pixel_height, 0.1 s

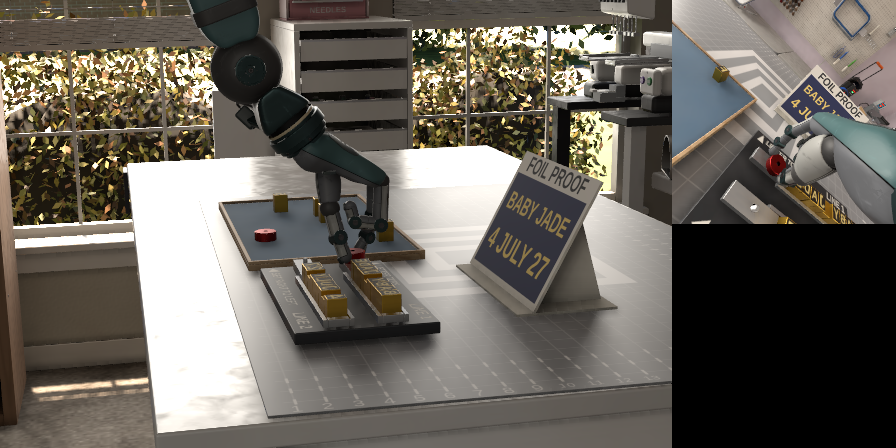R 13 300 1226, 0 100 0, 98 0 19, 1, tips 0 35 124, 31 59 125, 7 44 70. Base. Camera 348, 0 22 98, 100 2 0

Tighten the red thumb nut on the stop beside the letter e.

R352247048500500500499t512508500i494491497m500500500 B500500500
